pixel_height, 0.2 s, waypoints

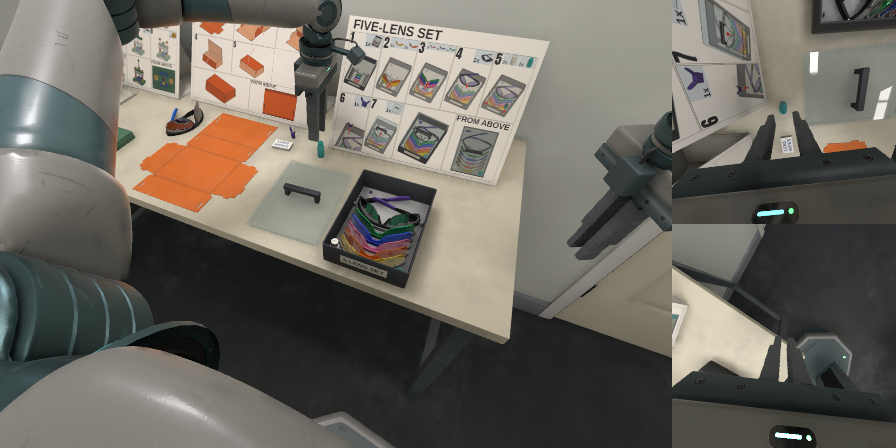R 367 386 275, 0 100 0, 6 0 -100, 12. L -46 448 660, -5 100 1, -31 0 -95, 33. Base. Camera 524, 0 77 64, 100 0 0

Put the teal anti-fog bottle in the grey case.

R583245138 L316132069 B500500500
